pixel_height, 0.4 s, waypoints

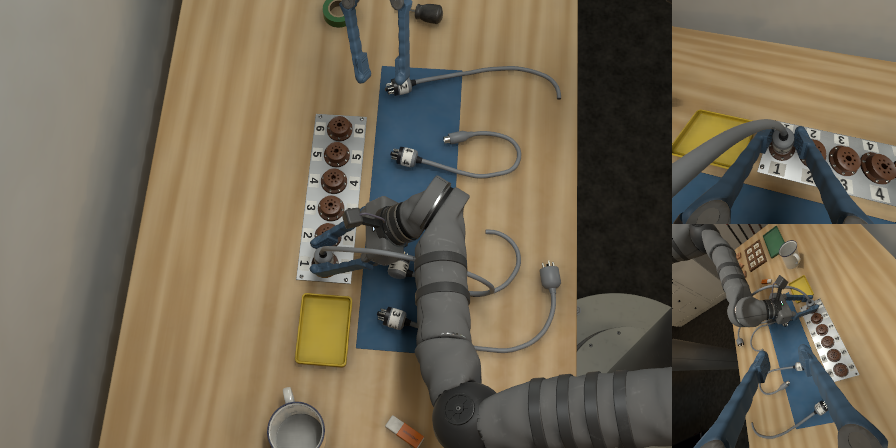R 6 1210 727, 7 78 -62, -93 28 25, 45. L -100 1455 522, -75 66 -6, 0 8 100, 30. Camera 1498, -5 93 37, 100 5 0

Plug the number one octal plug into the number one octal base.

R381071288 L321255044500500499522
